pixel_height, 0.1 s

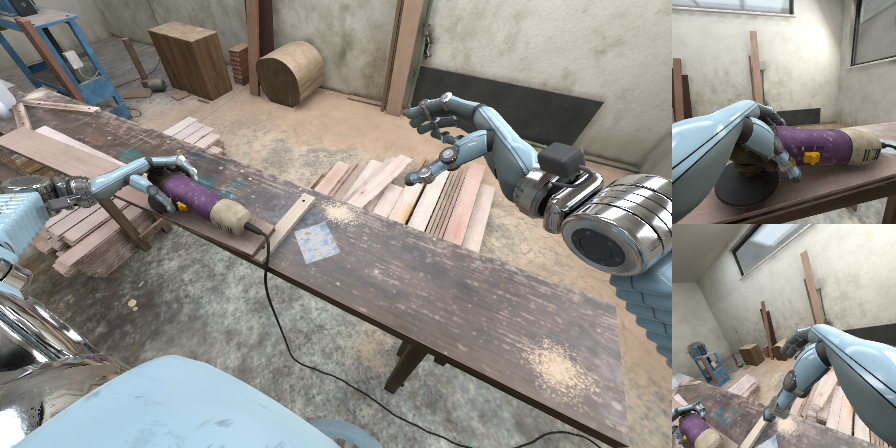R 118 245 356, -84 49 22, 16 -16 97, 108, tips 16 27 127, 25 151 127, 6 151 127, -12 152 122, -27 153 106. L -364 463 485, 65 75 -12, -46 26 -85, 67, tips 17 -46 128, 25 -130 129, 6 -129 128, -12 -126 123, -28 -127 106. Camera 549, 0 77 64, 100 0 0

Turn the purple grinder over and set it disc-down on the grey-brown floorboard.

R416143305t500500500i499501500m500500500r500500500l500502499 L180192084498500498488t500501500i500499500m500499500r500499500l499499501
